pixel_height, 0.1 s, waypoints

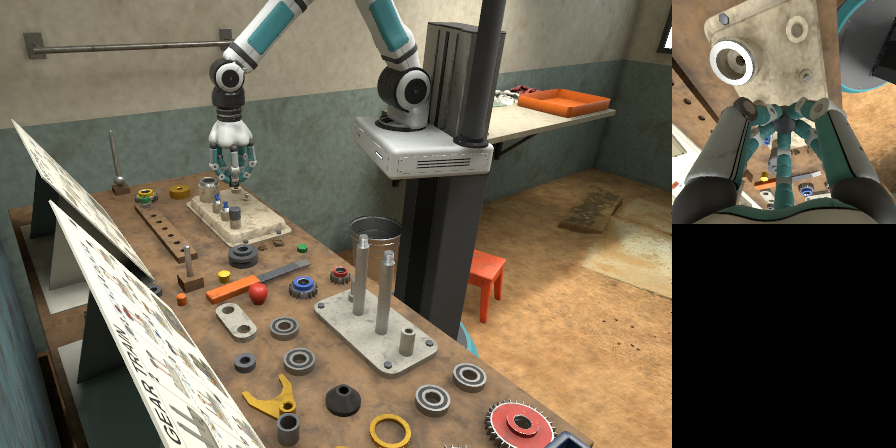R -245 458 1157, 0 100 1, 81 0 -58, 21, tips 0 -18 146, 18 -6 146, 11 15 146, -11 15 146, -16 -5 146. Base. Camera 572, 2 45 89, 100 -4 0

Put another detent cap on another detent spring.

R227184116499419500486t500515492i480506488m487484488r512483488l519506488
